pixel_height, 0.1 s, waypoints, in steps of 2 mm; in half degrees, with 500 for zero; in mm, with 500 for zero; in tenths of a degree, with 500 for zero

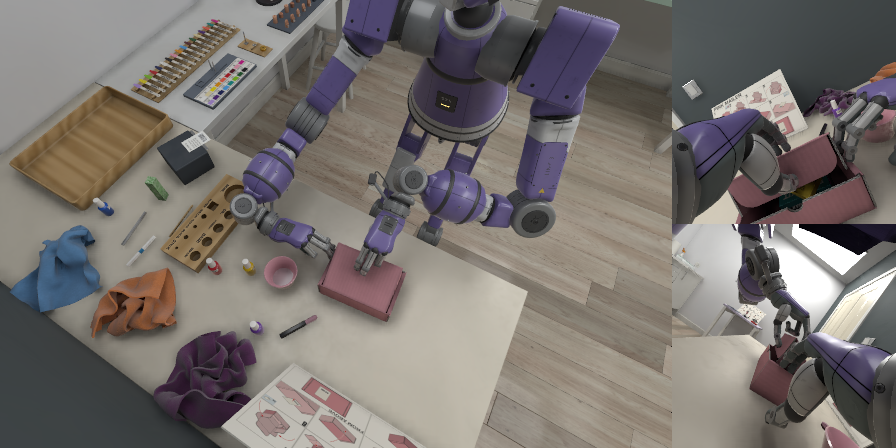R -56 869 392, 55 79 -28, 71 -62 -34, 64, tips 15 7 125, 24 87 125, 6 87 126, -10 40 66. L 53 816 342, -29 90 -33, 33 42 85, 35, tips 15 -21 124, 23 -70 125, 6 -72 125, -10 -40 62. Base. Camera 1700, -2 88 48, 100 2 0

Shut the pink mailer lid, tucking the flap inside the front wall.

R319251413502500502486t500500500i500500501m499490499r500500500 L364260437502500500499t501500500i500500500m500500500r500500501 B499500500
